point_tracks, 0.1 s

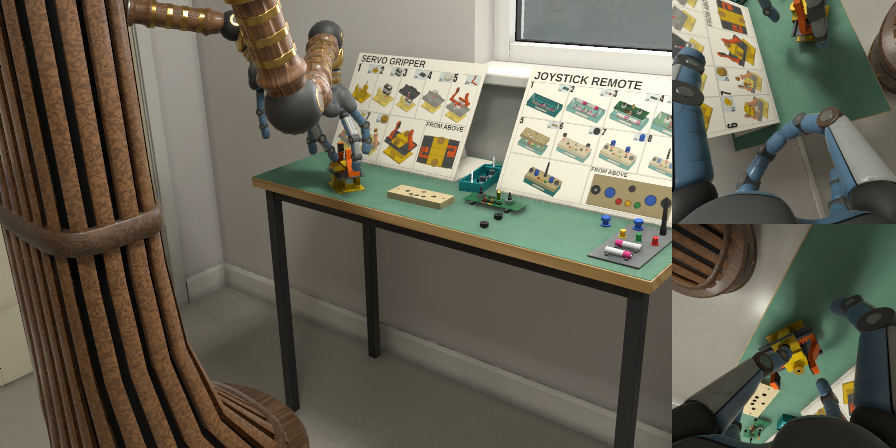R -6 -166 1884, 6 93 37, 83 -25 49, 72, tips 0 3 177, 95 0 179, 0 95 179, -94 0 179. L -101 -310 2088, 61 79 6, -38 36 -85, 0, tips 0 8 162, 131 0 169, 0 -8 162, -131 0 169. Base. Camera 629, -6 -93 -37
0: (329.5, 106.4, 1.840)
1: (316.8, 158.8, 1.861)
2: (348.1, 151.0, 1.907)
3: (0.000, 0.003, 0.177)
4: (0.095, 0.000, 0.179)
5: (0.000, 0.095, 0.179)
6: (-0.094, 0.000, 0.179)
10: (270.1, 72.8, 2.081)
11: (296.1, 109.2, 2.080)
12: (299.2, 107.4, 2.097)
13: (0.000, 0.008, 0.162)
14: (0.131, 0.000, 0.169)
15: (0.000, -0.008, 0.162)
16: (-0.131, 0.000, 0.169)
base: (0.000, 0.000, 0.000)

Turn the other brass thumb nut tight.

0: (330.0, 108.4, 1.841)
1: (313.7, 158.6, 1.880)
2: (352.0, 154.8, 1.891)
3: (0.000, 0.000, 0.179)
4: (0.095, 0.001, 0.179)
5: (0.000, 0.094, 0.179)
6: (-0.095, 0.000, 0.178)
10: (270.2, 72.8, 2.081)
11: (296.1, 109.1, 2.080)
12: (299.3, 107.4, 2.097)
13: (0.000, 0.007, 0.161)
14: (0.131, 0.000, 0.168)
15: (0.000, -0.006, 0.161)
